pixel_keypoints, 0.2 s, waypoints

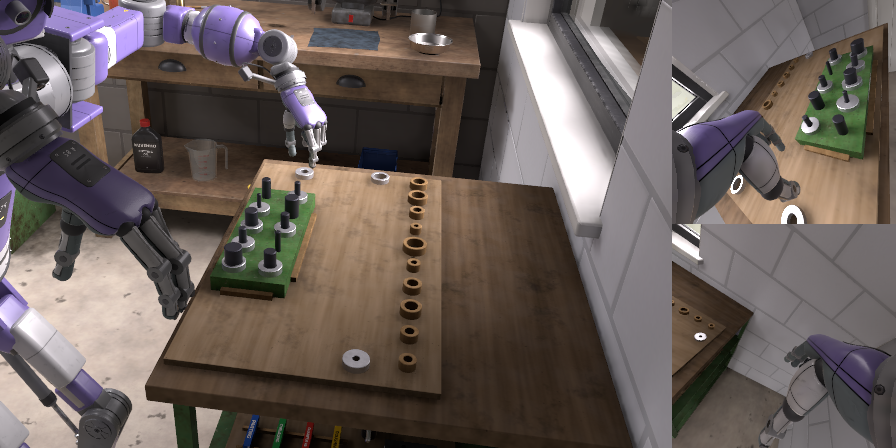R -194 50 611, -4 86 52, 97 15 -17, 96, tips 15 -12 123, 21 106 124, 4 106 125, -13 107 122. L -70 -140 1391, -4 86 51, -65 -41 64, 33, tips 15 -14 124, 15 -80 125, 6 -44 74, -10 -40 66. Base. Camera 690, 4 -86 -51

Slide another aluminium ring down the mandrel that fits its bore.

R269401500229564499346596499 L468316535460388536475403533t500501500i500500500m500500499r500500500 B500500500
